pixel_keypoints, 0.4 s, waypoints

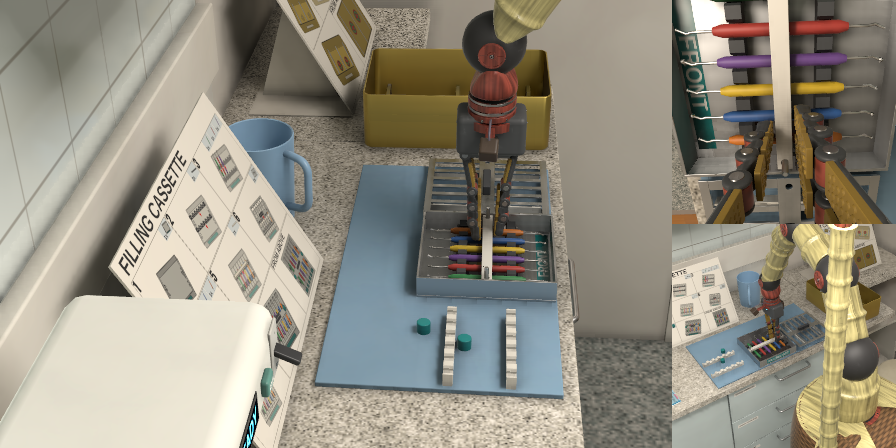R 216 -5 1592, 5 82 57, -99 -3 12, 18. Camera 884, -4 -85 -52

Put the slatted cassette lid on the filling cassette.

R654330506664440505637439505
